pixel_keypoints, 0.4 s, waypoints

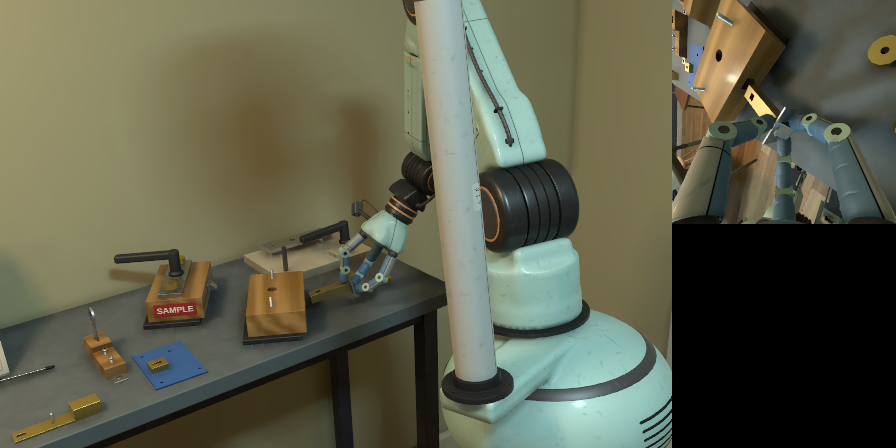R 34 110 1431, -54 83 14, 80 46 39, 19, tips 0 -20 146, 14 8 146, -15 9 147. Base. Camera 654, -6 -94 -35

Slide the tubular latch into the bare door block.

R546505500508579503518587499t500513494i485491491m517490490 B500500500
